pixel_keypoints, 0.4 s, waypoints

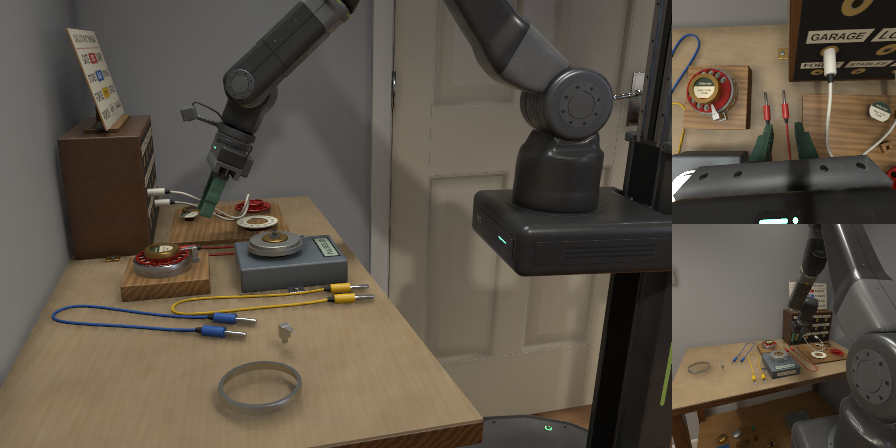R -232 -30 1041, -40 90 15, -30 -28 91, 30. Base. Camera 363, -1 -95 -30

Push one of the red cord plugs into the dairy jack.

R379439515357534518354523512 B500500500
